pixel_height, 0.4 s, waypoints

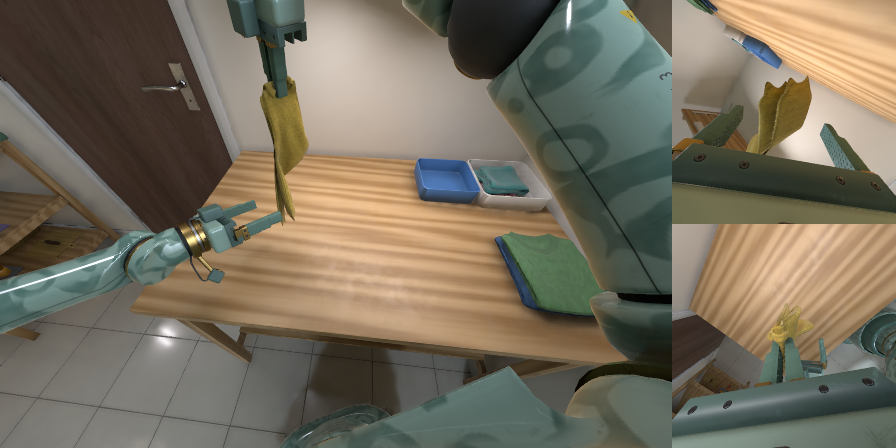R -98 132 423, -5 99 13, 71 12 -70, 5. L -161 349 343, 72 17 67, -68 34 64, 108. Base. Head -17 49. Camera 508, 0 75 66, 100 0 0

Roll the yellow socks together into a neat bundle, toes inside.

R277086376500500500495 L256212148517503528500 B500500500 E499500
